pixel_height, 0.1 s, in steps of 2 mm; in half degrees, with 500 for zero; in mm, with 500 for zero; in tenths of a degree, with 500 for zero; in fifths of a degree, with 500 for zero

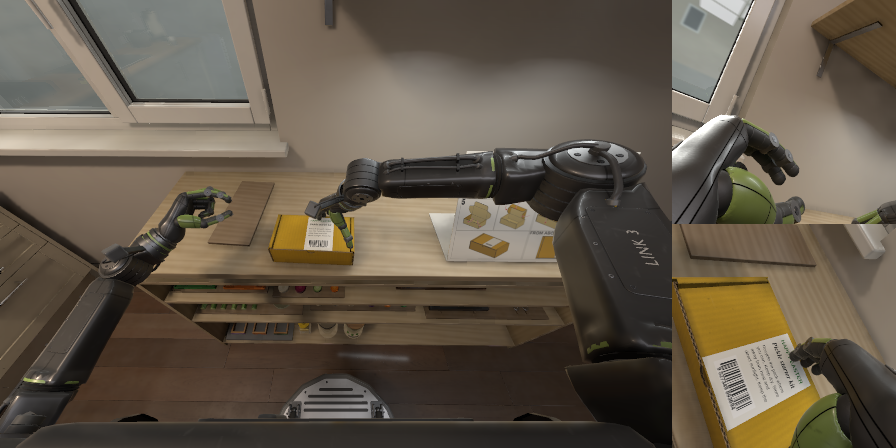R -4 462 382, 8 99 -11, -56 14 82, 96, tips 15 -21 118, 21 115 118, 3 120 120, -12 116 116, -28 113 96. L -257 368 377, 93 18 32, 17 56 -81, 18, tips 15 -30 124, 24 -63 126, 6 -63 125, -10 -40 66, -22 -39 60. Base. Head 0 49. Camera 1408, 0 75 66, 100 0 0

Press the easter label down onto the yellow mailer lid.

R342226485503500503500t500500500i500501500m501497500r500500500l500500500 L225206520500500500499t500500500i500500500m500500500r500500500l500500500 B500500500
